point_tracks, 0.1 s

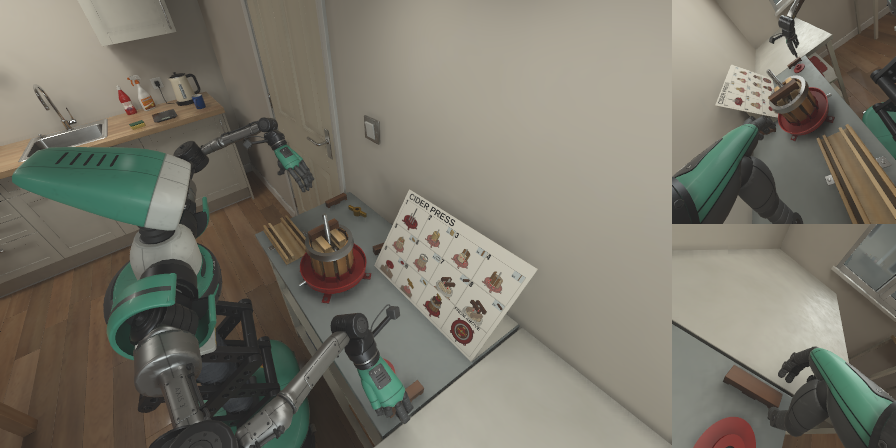R 131 400 700, 19 73 66, 52 50 -70, 44, tips 15 17 124, 23 76 125, 6 76 125, -10 40 66, -21 39 59. L -162 -148 1129, 10 75 65, -66 -44 61, 96, tips 14 36 107, 21 -129 108, 4 -129 109, -13 -124 108, -30 -120 89. Base. Camera 831, -11 -76 -64
0: (388.3, 376.9, 0.621)
1: (383.2, 385.4, 0.722)
2: (401.4, 410.6, 0.678)
3: (0.015, 0.017, 0.124)
4: (0.023, 0.076, 0.125)
5: (0.006, 0.076, 0.125)
6: (-0.010, 0.040, 0.066)
7: (-0.021, 0.039, 0.059)
10: (284.4, 153.8, 1.051)
11: (282.6, 177.5, 1.165)
12: (300.5, 188.8, 1.094)
13: (0.014, 0.036, 0.107)
14: (0.021, -0.129, 0.108)
15: (0.004, -0.129, 0.109)
16: (-0.013, -0.124, 0.108)
17: (-0.030, -0.120, 0.089)
base: (0.000, 0.000, 0.000)

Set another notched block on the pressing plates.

0: (388.2, 376.9, 0.621)
1: (383.1, 385.4, 0.723)
2: (401.2, 410.5, 0.678)
6: (-0.010, 0.040, 0.067)
10: (288.4, 155.7, 1.050)
11: (285.4, 179.7, 1.162)
12: (304.6, 190.5, 1.094)
13: (0.015, 0.027, 0.115)
14: (0.021, -0.120, 0.115)
15: (0.004, -0.121, 0.116)
16: (-0.012, -0.120, 0.114)
17: (-0.028, -0.115, 0.094)
